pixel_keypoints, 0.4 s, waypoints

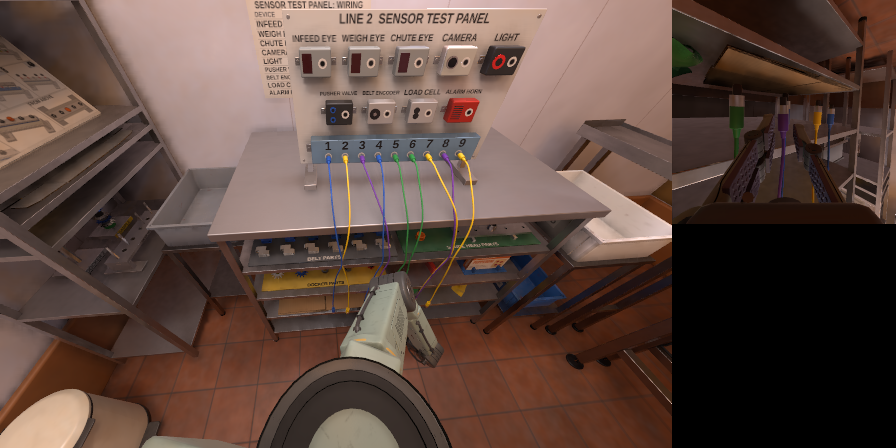R 145 351 907, -67 -29 68, -70 53 -47, 23. Base. Head 10 45. Camera 1313, 0 -71 -71

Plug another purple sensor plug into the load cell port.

R559653504537621504530632504 B500500500 E500500
